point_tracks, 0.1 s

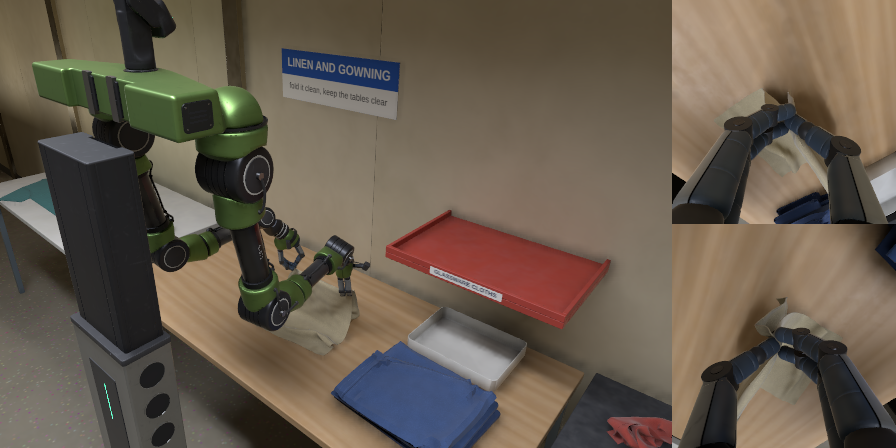R 37 228 1681, 10 83 54, -9 55 -83, 0, tips 0 -13 143, 12 -1 144, -12 0 144. L -161 152 1835, 10 83 54, 96 -22 16, 0, tips 0 9 144, 12 4 144, -12 -1 145. Base. Camera 1107, 1 -90 -43
0: (342.6, 262.8, 1.615)
1: (346.2, 289.2, 1.689)
2: (345.8, 293.2, 1.672)
3: (0.000, -0.013, 0.143)
4: (0.012, -0.001, 0.144)
5: (-0.012, 0.000, 0.144)
10: (285.6, 237.6, 1.770)
11: (293.4, 263.9, 1.837)
12: (288.1, 265.2, 1.834)
13: (0.000, 0.009, 0.144)
14: (0.012, 0.004, 0.144)
15: (-0.012, -0.001, 0.145)
base: (0.000, 0.000, 0.000)

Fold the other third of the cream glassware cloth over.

0: (343.2, 262.1, 1.619)
1: (347.0, 288.4, 1.693)
2: (346.5, 292.4, 1.676)
3: (0.000, 0.009, 0.131)
4: (0.012, -0.017, 0.135)
5: (-0.012, -0.016, 0.135)
10: (285.9, 237.3, 1.772)
11: (293.8, 263.4, 1.840)
12: (288.4, 264.7, 1.836)
13: (0.000, -0.014, 0.130)
14: (0.012, 0.019, 0.135)
15: (-0.012, 0.018, 0.134)
